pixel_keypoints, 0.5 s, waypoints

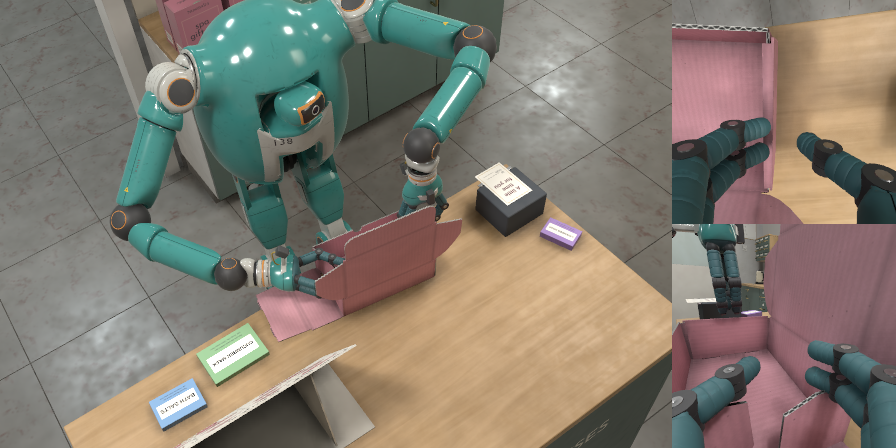R 5 103 1693, 100 -3 -3, 0 71 -71, 36, tips 0 -28 145, 12 27 146, -12 24 146. L 195 1 1738, 10 68 73, 91 -36 21, 21, tips 0 19 144, 12 -19 146, -12 -19 146. Base. Camera 1459, -8 -63 -77

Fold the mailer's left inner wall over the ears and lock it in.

R447577505501559507501592504t500499500i500500500m500502501 L586451508596501508578513507t500503501i500497501m500498500 B500500500
